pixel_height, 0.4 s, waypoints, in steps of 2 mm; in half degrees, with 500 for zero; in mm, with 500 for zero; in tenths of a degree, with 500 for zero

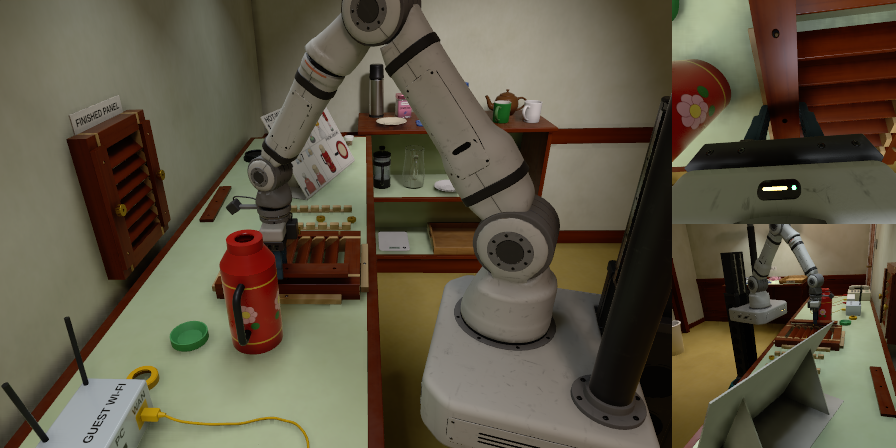R -139 531 864, 0 100 0, 6 0 100, 41. Base. Camera 1401, -1 44 90, 100 3 0

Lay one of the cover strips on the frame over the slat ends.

R280272427500500500490 B500500500
